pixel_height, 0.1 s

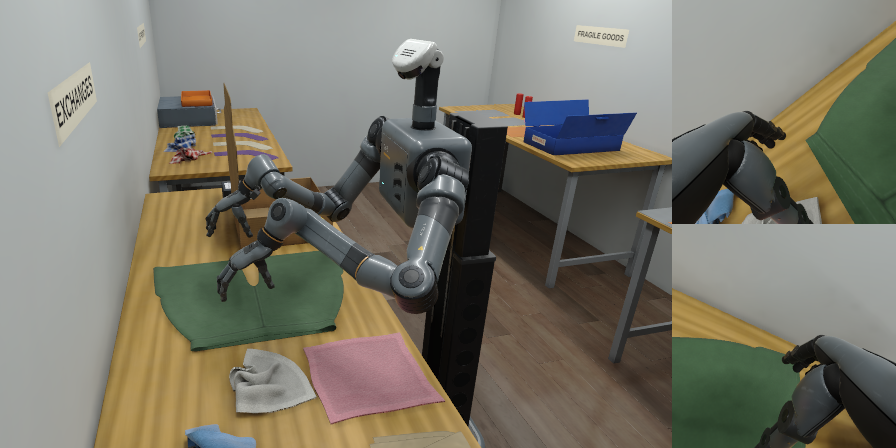R -309 654 1385, -1 100 -1, -100 -1 9, 96, tips 17 -13 122, 29 106 123, 6 107 125, -18 107 121. L -215 677 1112, 0 100 0, 96 0 26, 96, tips 17 13 122, 29 -106 123, 6 -107 125, -18 -107 121. Base. Camera 860, 1 41 91, 100 -1 0

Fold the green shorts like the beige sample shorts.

R229231206t500500500i500500500m500500500r500500500 L246286183t500500500 B547500500
